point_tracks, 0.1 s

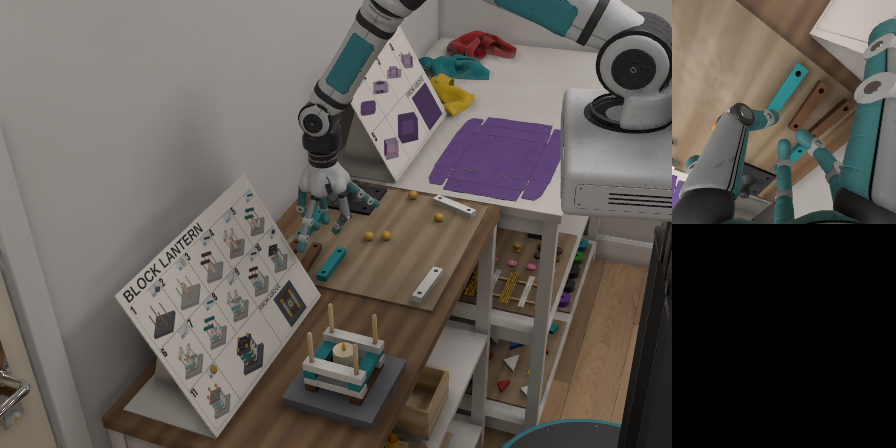R -18 0 1808, 5 84 53, -72 -34 60, 30, tips 0 -23 147, 112 -36 129, 13 19 146, -13 19 146, -111 -36 131. Base. Camera 1074, -5 -84 -54
0: (323.1, 173.3, 1.744)
1: (335.0, 227.1, 1.793)
2: (318.1, 219.1, 1.823)
3: (0.000, -0.023, 0.147)
4: (0.112, -0.036, 0.129)
5: (0.013, 0.019, 0.146)
6: (-0.013, 0.019, 0.146)
7: (-0.111, -0.036, 0.131)
base: (0.000, 0.000, 0.000)

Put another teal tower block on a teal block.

0: (315.2, 169.5, 1.786)
1: (327.9, 221.2, 1.838)
2: (309.1, 215.1, 1.863)
6: (-0.014, 0.018, 0.146)
7: (-0.113, -0.036, 0.129)
